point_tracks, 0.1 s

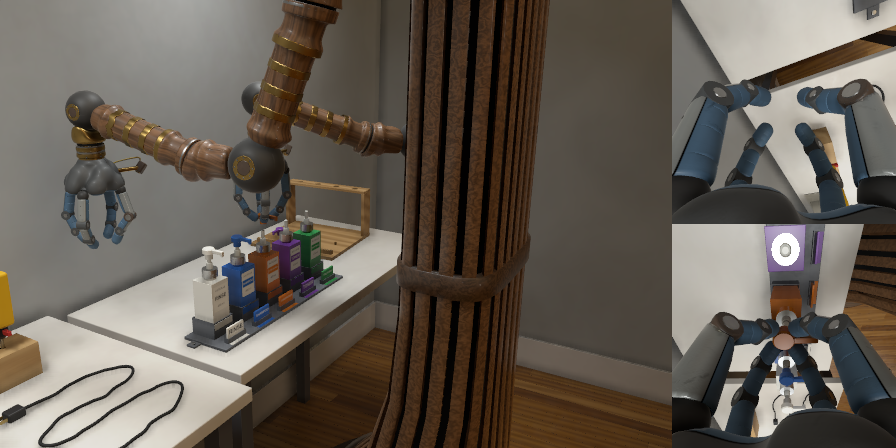R -182 -25 1604, 0 95 31, 23 30 -93, 22, tips 0 -22 178, 21 0 178, 0 20 179, -20 0 178. L -530 27 1452, 0 95 30, 99 3 -10, 50, tips 0 35 178, 34 0 179, 0 -35 179, -35 0 179. Base. Camera 698, 0 -95 -30
0: (260.2, 165.7, 1.567)
1: (260.9, 210.5, 1.623)
2: (262.9, 215.3, 1.584)
3: (0.000, -0.022, 0.178)
4: (0.021, 0.000, 0.178)
5: (0.000, 0.020, 0.179)
6: (-0.020, 0.000, 0.178)
10: (93.7, 183.4, 1.416)
11: (114.7, 235.7, 1.449)
12: (84.9, 234.6, 1.456)
13: (0.000, 0.035, 0.178)
14: (0.034, 0.000, 0.179)
15: (0.000, -0.035, 0.179)
16: (-0.035, 0.000, 0.179)
base: (0.000, 0.000, 0.000)

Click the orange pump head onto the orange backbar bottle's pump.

0: (259.3, 166.9, 1.560)
1: (260.1, 212.9, 1.608)
2: (261.5, 216.0, 1.583)
3: (0.000, -0.008, 0.171)
4: (0.000, 0.001, 0.166)
5: (0.000, -0.002, 0.166)
6: (0.001, 0.000, 0.166)
10: (93.9, 183.3, 1.416)
11: (114.9, 235.6, 1.449)
12: (84.8, 234.5, 1.456)
14: (0.035, 0.000, 0.178)
15: (0.000, -0.035, 0.178)
16: (-0.035, 0.000, 0.178)
